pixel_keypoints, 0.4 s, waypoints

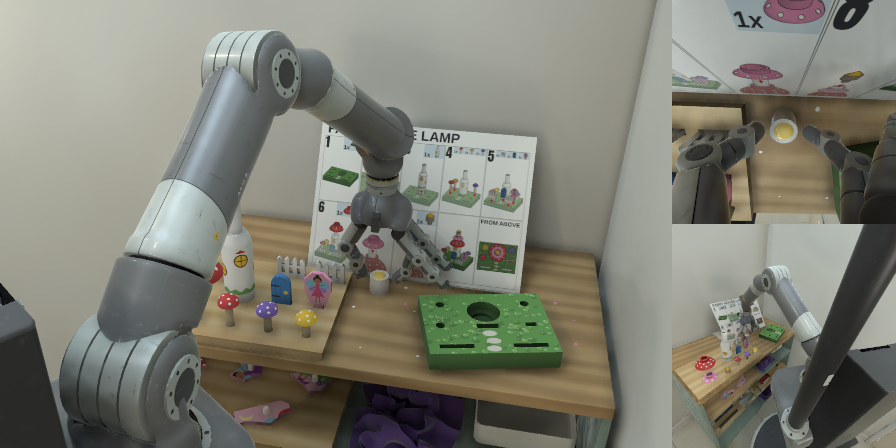R 84 88 1404, 1 86 50, 97 11 -20, 46, tips 0 -36 176, 30 122 159, 0 33 178, -30 122 159. Camera 828, 0 -86 -50

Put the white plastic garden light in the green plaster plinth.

R544486500531565499555570502t500508500i500503498m500490500r500503498
